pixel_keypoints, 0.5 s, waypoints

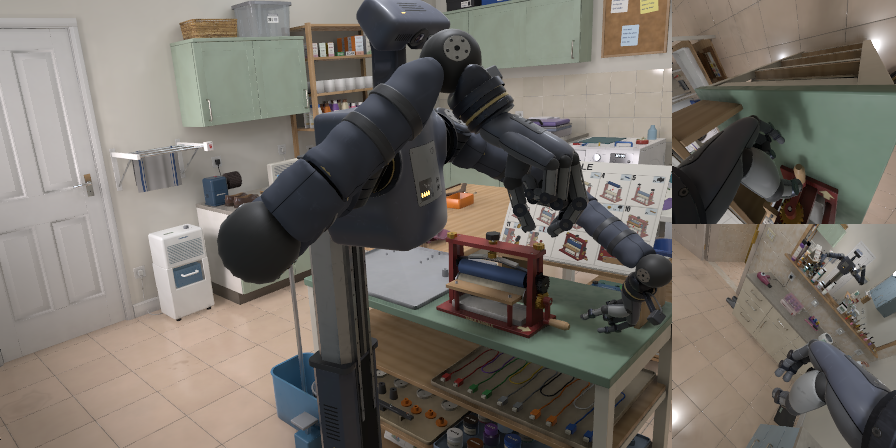R 248 -2 654, 8 96 26, 84 7 -53, 15, tips 15 32 124, 24 62 125, 6 62 125, -10 40 66, -22 39 59. L 643 246 1350, -66 40 63, -73 -52 -44, 40, tips 15 -9 124, 15 -85 126, 6 -43 74, -10 -41 66, -22 -39 60. Base. Camera 701, -8 -96 -26

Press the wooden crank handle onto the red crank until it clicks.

R704346502685493503720497499t501500500m500500500r500500499l500500500 L806605489751625492768644490t500505499i500496499m500500499r500500500l500500500 B500500501
